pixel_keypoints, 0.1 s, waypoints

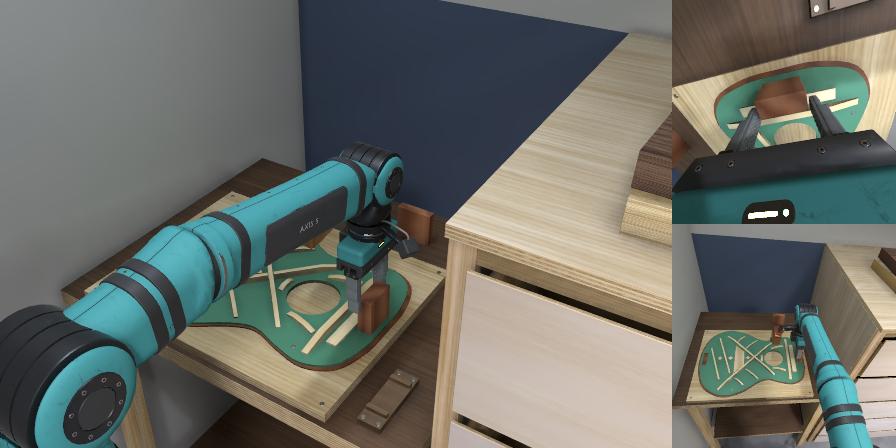R 51 112 1197, 1 83 56, -56 47 -69, 67. Camera 822, -2 -83 -56

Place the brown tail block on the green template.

R534467484547540486518581485
